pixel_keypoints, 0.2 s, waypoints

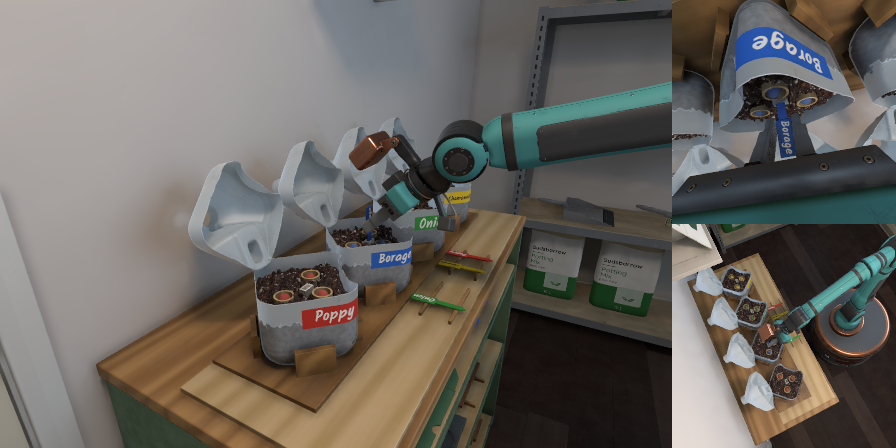R 71 -1 791, -59 52 61, -54 31 -78, 22. Camera 436, -2 -93 -36

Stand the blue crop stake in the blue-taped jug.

R578456506539503503530512509
